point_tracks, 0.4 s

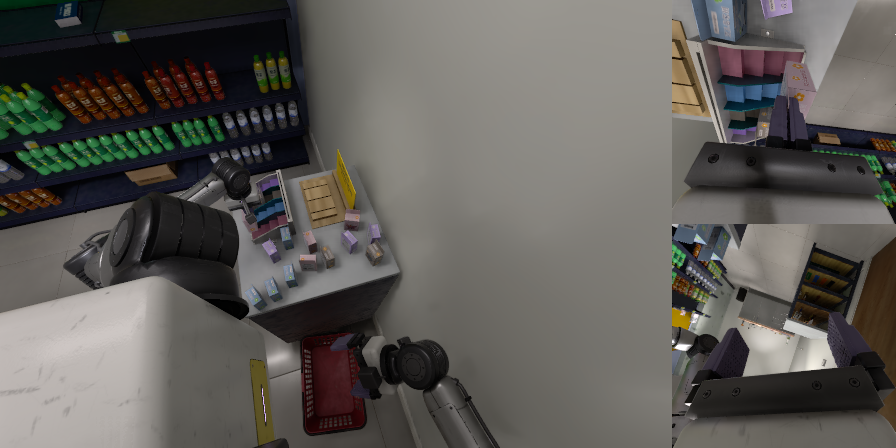R 29 310 576, -74 34 58, 41 91 -1, 94. L -280 -45 854, 0 50 87, -96 24 -14, 1. Base. Head 74 60. Camera 894, 0 -50 -87
0: (396.0, 362.8, 0.506)
1: (337.4, 340.8, 0.577)
2: (359.0, 388.7, 0.575)
10: (236.8, 186.2, 0.750)
11: (245.4, 209.9, 0.853)
12: (251.9, 208.4, 0.856)
base: (0.000, 0.000, 0.000)
head: (1.299, 1.052)

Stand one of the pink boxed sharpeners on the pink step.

0: (396.1, 362.8, 0.506)
1: (337.4, 340.8, 0.577)
2: (359.0, 388.7, 0.575)
10: (237.7, 187.0, 0.754)
11: (246.1, 210.5, 0.856)
12: (252.4, 209.0, 0.859)
